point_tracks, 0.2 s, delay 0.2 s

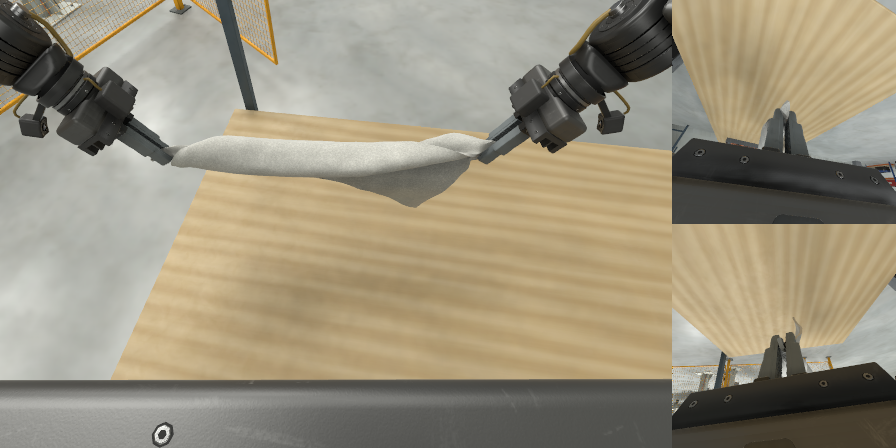R 238 -114 521, -50 46 73, 1 85 -53, 7. L -273 -111 520, 50 45 74, -1 -85 53, 5. Base. Head 0 58. Camera 675, 0 -53 -85
0: (561.6, 94.0, 0.433)
1: (483.4, 144.7, 0.528)
2: (487.7, 157.4, 0.514)
10: (80.4, 96.6, 0.431)
11: (163.8, 147.0, 0.526)
12: (159.6, 158.6, 0.513)
base: (0.000, 0.000, 0.000)
head: (-0.002, 1.012)

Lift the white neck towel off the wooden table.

0: (571.1, 80.8, 0.416)
1: (488.5, 135.5, 0.511)
2: (493.2, 148.6, 0.497)
10: (69.8, 83.3, 0.414)
11: (157.5, 138.9, 0.508)
12: (153.9, 148.4, 0.498)
